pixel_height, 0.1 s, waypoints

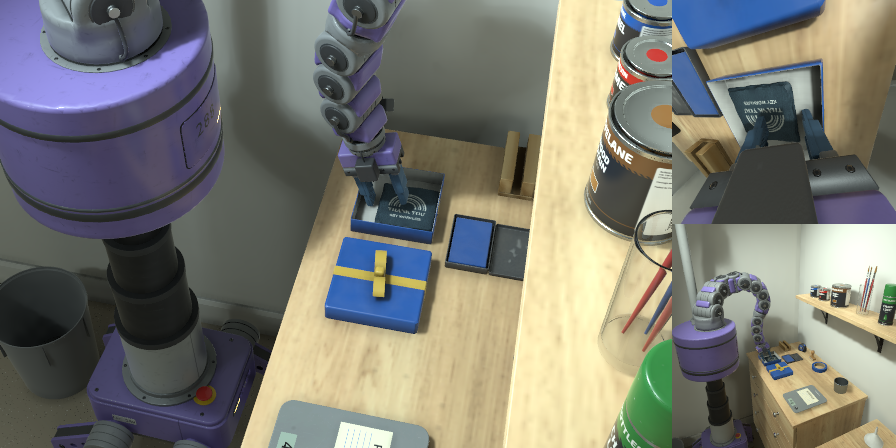R 86 1184 1093, 30 95 -7, -93 30 21, 50. Camera 1212, 0 76 66, 100 0 0

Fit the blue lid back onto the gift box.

R385185054499500499500
